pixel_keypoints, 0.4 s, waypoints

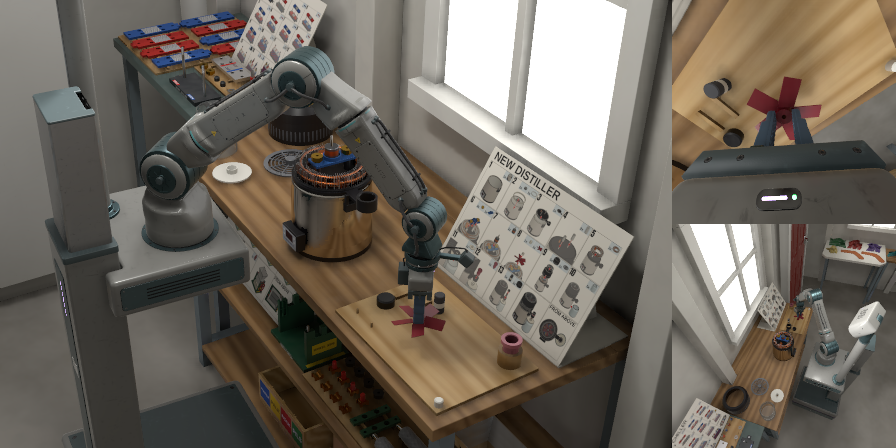R 167 179 2078, 0 84 54, -10 54 -84, 23. Base. Camera 1363, 0 -84 -55

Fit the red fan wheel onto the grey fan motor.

R561451512558520509559532514 B500500500
